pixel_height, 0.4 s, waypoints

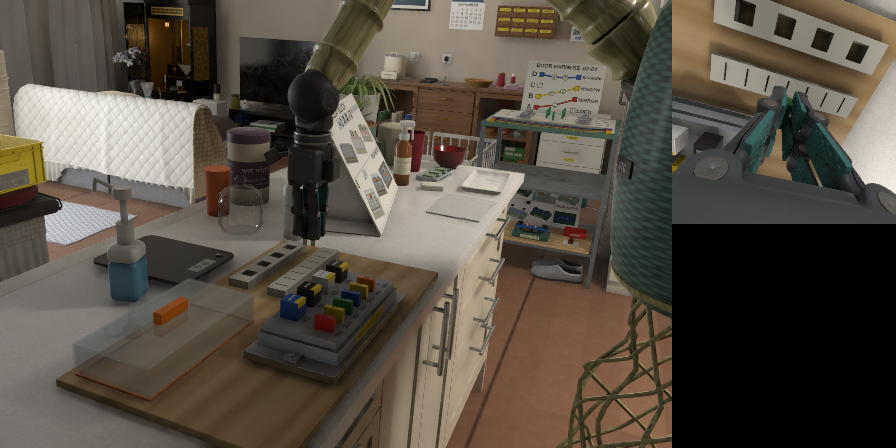R -32 364 1049, 0 100 0, 42 0 91, 8. Base. Camera 472, 1 32 95, 100 -4 0

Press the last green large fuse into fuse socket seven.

R337222137500500499492 B500500500
